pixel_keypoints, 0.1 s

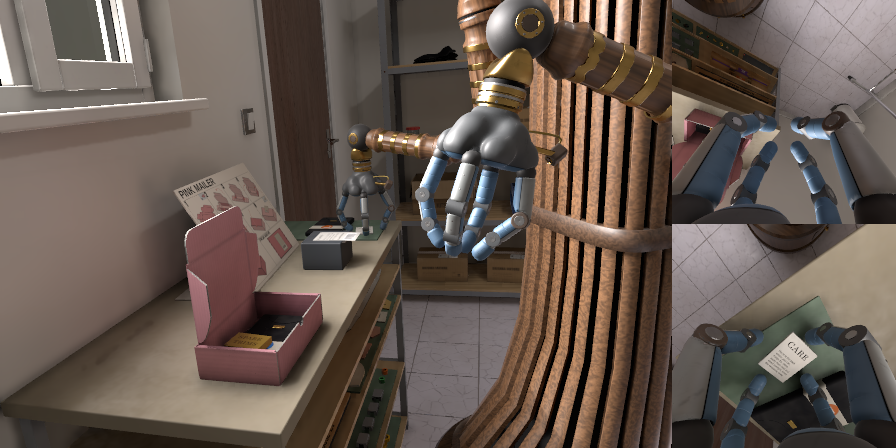R 96 6 1652, 8 96 25, -100 6 6, 84, tips 0 -53 179, 53 1 179, 0 50 178, -53 0 179. L 170 24 701, -23 96 16, 84 27 -46, 36, tips 0 28 179, 28 0 179, 0 -28 178, -28 0 179. Base. Camera 454, -8 -96 -25

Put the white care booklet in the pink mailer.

R526448500543501501514503500t500504500i497499500m500500501r502500500 L647396500644534499602515502t500500500i500500499m500500500r500500500
